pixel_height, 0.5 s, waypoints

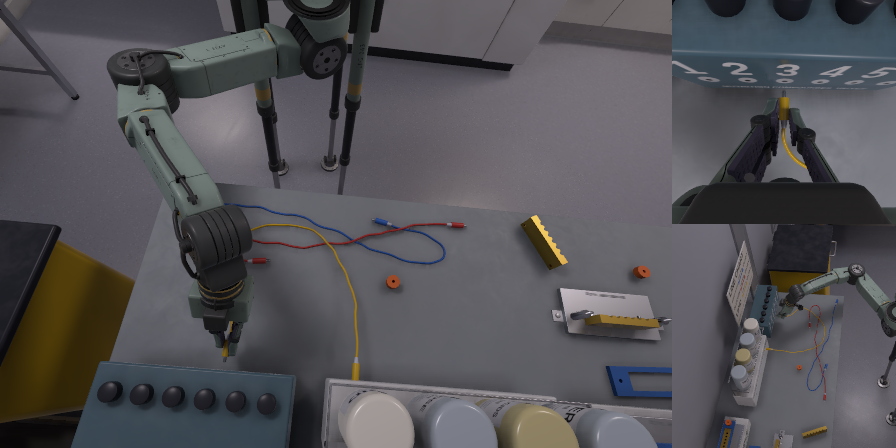R -147 625 54, -9 90 -43, -99 -7 7, 12. Base. Camera 697, 6 91 41, 100 -7 0

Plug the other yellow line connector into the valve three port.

R225344072500500500489 B500500500
